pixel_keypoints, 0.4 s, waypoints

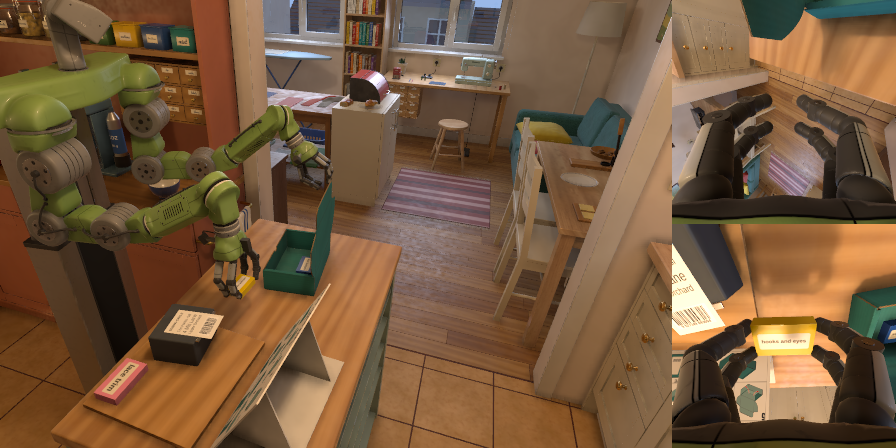R -240 150 1074, 10 88 46, 35 -47 81, 64, tips 18 -40 146, 18 40 146, -18 40 147, -18 -40 146. L -45 -145 1440, 54 77 35, -83 41 39, 26, tips 19 21 147, 18 -21 147, -18 -21 147, -18 21 147. Base. Camera 808, 3 -86 -51

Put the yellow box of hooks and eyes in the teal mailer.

R429483616433549620441529604t500511498i500483497m500483498r500517497 L466391500479440502492429499t500500501i500500500m500500500r500500500 B500500500
